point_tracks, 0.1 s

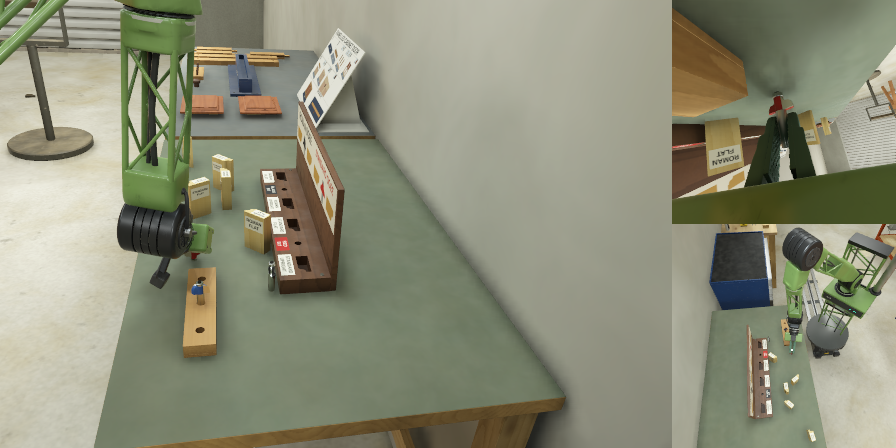R -282 39 1041, -2 14 99, -100 -8 -1, 12. Camera 601, 7 -87 -49
0: (176.9, 235.6, 0.922)
1: (201.5, 243.4, 1.041)
2: (185.7, 242.1, 1.040)

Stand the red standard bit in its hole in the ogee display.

0: (176.1, 227.1, 0.916)
1: (197.7, 236.9, 1.034)
2: (187.5, 236.3, 1.034)
